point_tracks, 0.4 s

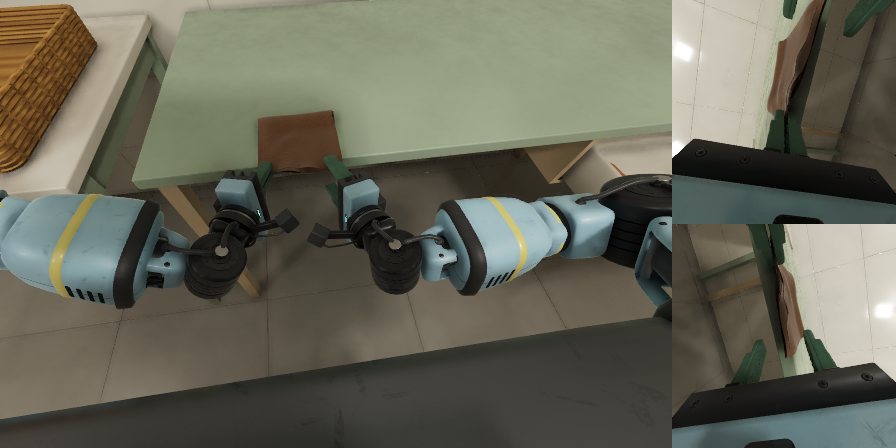R -7 -88 504, -42 -67 60, -3 -66 -75, 53. L -127 -97 501, 16 -74 66, 3 67 74, 3. Base. Head -8 58. Camera 1180, 0 -53 -85
0: (363.0, 218.6, 0.431)
1: (331.8, 190.0, 0.531)
2: (330.4, 158.3, 0.476)
10: (239.7, 217.4, 0.422)
11: (266.5, 174.9, 0.510)
12: (263.7, 164.6, 0.493)
base: (0.000, 0.000, 0.000)
head: (-0.140, 1.014)

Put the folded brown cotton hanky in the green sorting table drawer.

0: (361.9, 211.9, 0.435)
1: (330.9, 184.7, 0.535)
2: (329.7, 152.5, 0.480)
10: (239.8, 217.5, 0.423)
11: (266.5, 174.8, 0.510)
12: (263.8, 165.0, 0.494)
head: (-0.139, 1.012)
